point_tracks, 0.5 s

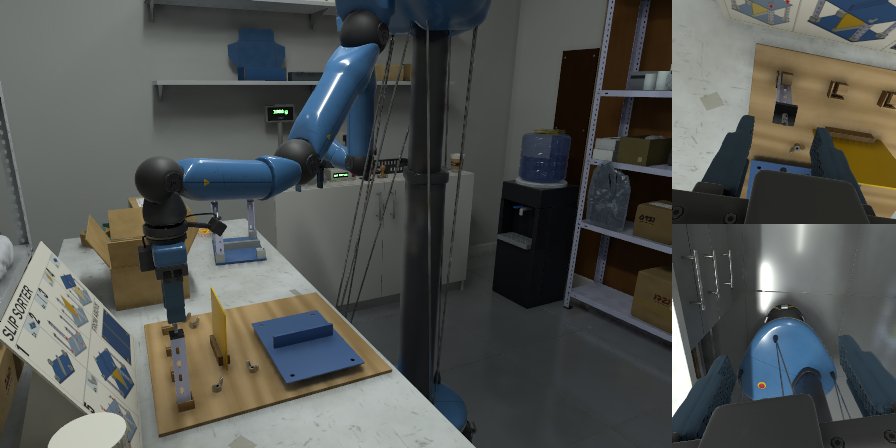R -106 -149 1877, 0 96 28, 79 -17 59, 94. L -279 144 810, 0 96 28, -41 -25 87, 52. Base. Camera 573, 0 -96 -28
0: (307.8, 155.8, 1.844)
1: (296.4, 187.6, 1.844)
2: (319.9, 184.0, 1.911)
10: (166.1, 240.5, 0.777)
11: (170.9, 298.3, 0.842)
12: (175.6, 315.5, 0.779)
base: (0.000, 0.000, 0.000)

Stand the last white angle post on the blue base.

0: (307.8, 155.7, 1.843)
1: (296.4, 187.6, 1.843)
2: (319.9, 184.0, 1.911)
10: (169.3, 280.0, 0.797)
11: (173.8, 333.5, 0.862)
12: (178.6, 353.1, 0.799)
